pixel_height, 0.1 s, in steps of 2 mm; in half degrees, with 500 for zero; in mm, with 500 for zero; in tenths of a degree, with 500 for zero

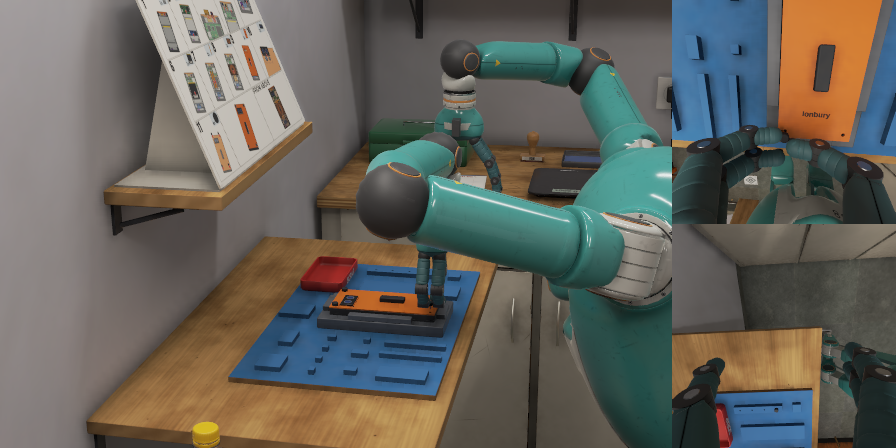R 217 572 2025, 0 100 1, 97 1 -24, 126, tips 0 -75 146, 12 74 147, -12 74 147. L 138 650 1610, -2 100 -5, 24 6 97, 2, tips 0 11 129, 12 -10 131, -12 -6 129. Base. Camera 1602, -1 30 95, 100 2 0

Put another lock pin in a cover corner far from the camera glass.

R457182515t500500500i500500500m500500500 L433306475500500500498t500497498i500504498m500500500 B500500500
